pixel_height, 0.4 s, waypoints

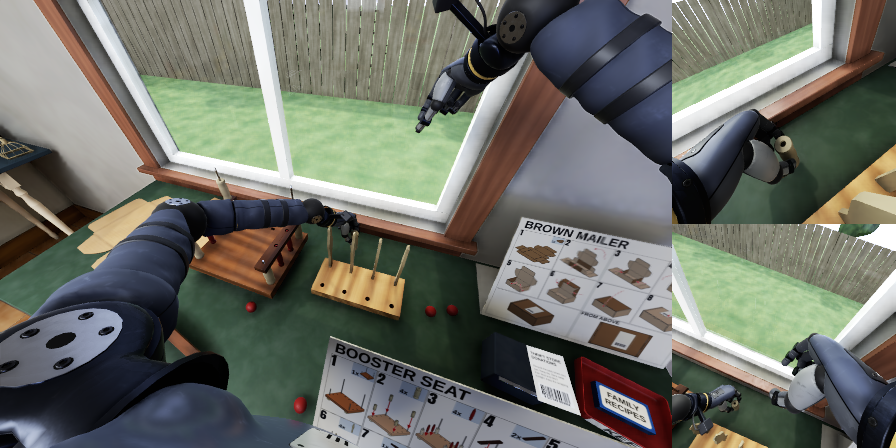R 180 189 491, -36 92 15, 31 -3 95, 25, tips 15 19 124, 15 74 125, 6 43 74, -10 40 66, -22 39 60. L 63 608 526, 34 92 -17, -51 3 -86, 10, tips 15 -28 124, 16 -64 125, 7 -44 66, -9 -40 58, -21 -40 53. Base. Head 24 46. Camera 680, 0 71 70, 100 0 0

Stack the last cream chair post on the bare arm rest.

R421119491501500499501t500500500i500500500m500501499r500500500l500501500 L347219159500499501490t502480494i502519494m500499497r500499499l500499498 B500500499 E501500
